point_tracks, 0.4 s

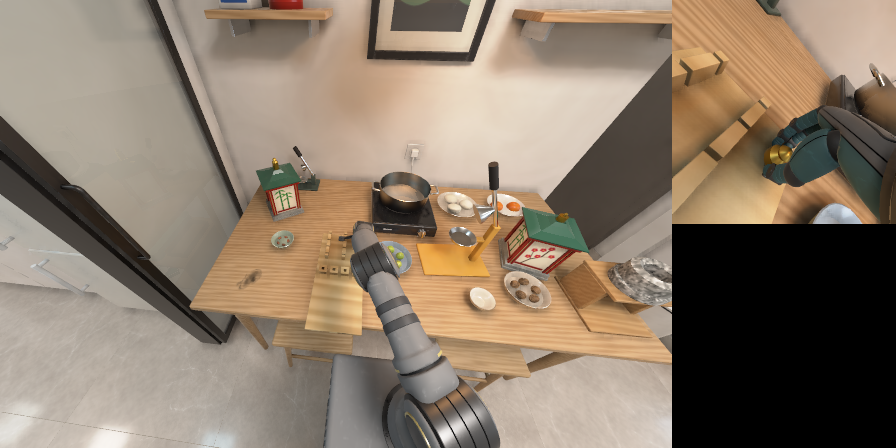R 93 77 991, 0 70 72, 10 -71 69, 21, tips 12 20 105, 20 54 106, 5 54 106. Base. Head 6 46. Camera 788, 0 -70 -72
0: (358.1, 221.4, 0.905)
1: (355.8, 244.1, 0.977)
2: (356.1, 236.9, 1.006)
3: (0.012, 0.020, 0.105)
4: (0.020, 0.054, 0.106)
5: (0.005, 0.054, 0.106)
base: (0.000, 0.000, 0.000)
head: (0.099, 0.800)

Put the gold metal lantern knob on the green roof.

0: (358.0, 220.1, 0.900)
1: (355.8, 241.5, 0.978)
2: (356.0, 237.3, 0.994)
3: (0.014, 0.033, 0.101)
4: (0.019, 0.050, 0.104)
5: (0.005, 0.049, 0.103)
